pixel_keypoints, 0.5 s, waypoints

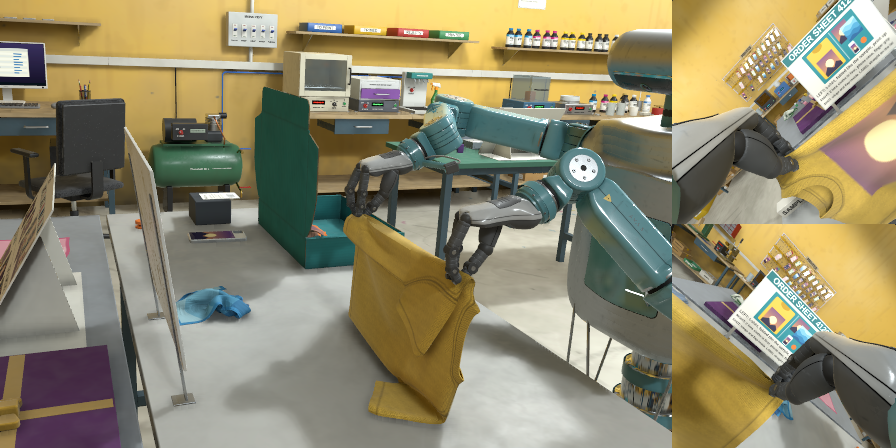R 47 -26 1288, -40 91 12, -85 -32 -42, 1, tips 15 34 125, 21 50 125, 5 50 126. L 175 70 962, -40 91 12, 85 32 43, 0, tips 15 -36 125, 21 -51 126, 5 -52 126. Base. Camera 568, 5 -96 -27

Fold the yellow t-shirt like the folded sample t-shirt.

R566425520546511521540508523t502517494i500490496m500495498 L677500527648612527639609530t501483494i499512495m500505497 B500500500
